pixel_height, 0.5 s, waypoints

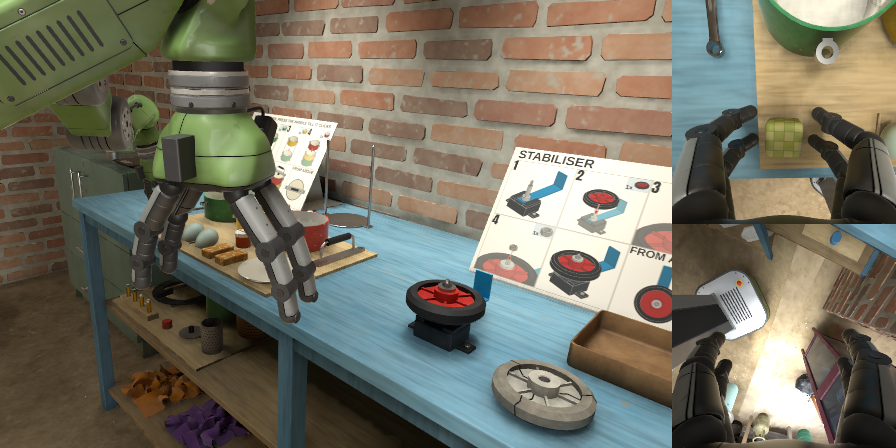R -92 176 383, 2 100 4, 94 -1 -35, 126, tips 18 -74 147, 18 74 147, -18 74 147, -18 -74 147. L -423 348 1197, 19 97 17, 70 -1 -72, 60, tips 18 38 147, 18 -38 147, -18 -39 147, -18 38 147. Base. Camera 396, 1 29 96, 100 -4 0

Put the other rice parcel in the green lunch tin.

R222281219 L169210041500500500497t500498500i500502500m500507500r500492500
